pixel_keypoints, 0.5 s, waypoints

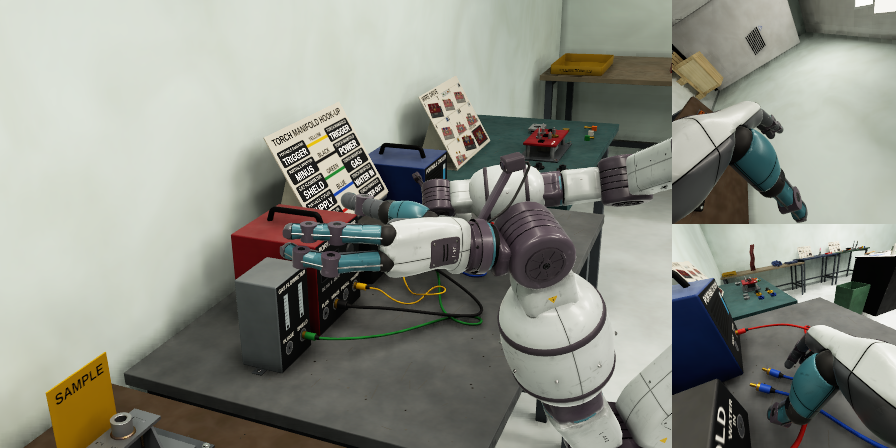R 292 23 2212, -27 55 79, 89 -17 42, 47, tips 22 12 154, 21 104 154, 9 54 92. L -11 -5 941, -89 -22 40, 45 -32 83, 119, tips 21 14 152, 30 -130 154, 6 -130 154. Base. Camera 881, -4 -93 -36

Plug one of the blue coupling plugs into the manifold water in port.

R614470514583513504601507511t500500500i500500500m500500500 L583526500t500500500i500500500m500500500 B500500500
